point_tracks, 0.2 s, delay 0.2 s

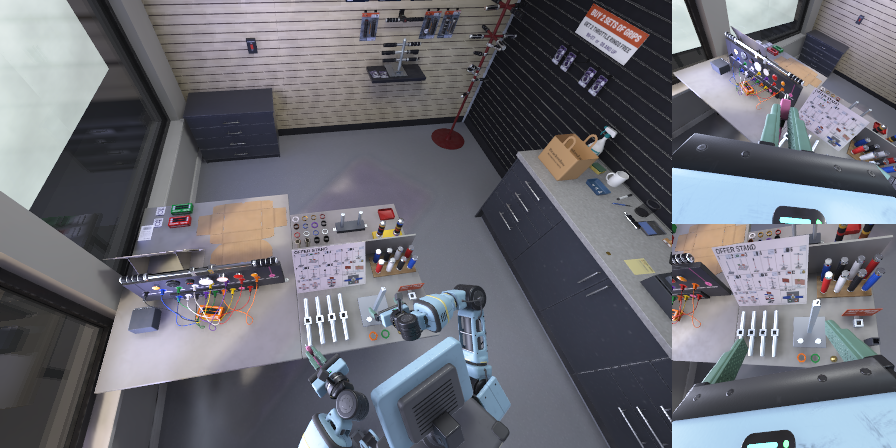R 201 344 1186, -27 -8 96, 93 -28 24, 108. L -77 418 910, -59 -33 74, 77 -52 38, 12. Base. Camera 1642, 3 -57 -82
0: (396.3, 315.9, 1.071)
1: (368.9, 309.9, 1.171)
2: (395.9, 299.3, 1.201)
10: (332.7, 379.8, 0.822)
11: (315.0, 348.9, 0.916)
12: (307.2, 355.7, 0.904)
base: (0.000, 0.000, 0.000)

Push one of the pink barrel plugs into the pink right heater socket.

0: (396.1, 316.0, 1.071)
1: (368.7, 310.0, 1.171)
2: (395.8, 299.3, 1.201)
10: (332.6, 380.0, 0.822)
11: (313.5, 350.2, 0.914)
12: (308.5, 354.5, 0.906)
base: (0.055, 0.068, -0.099)
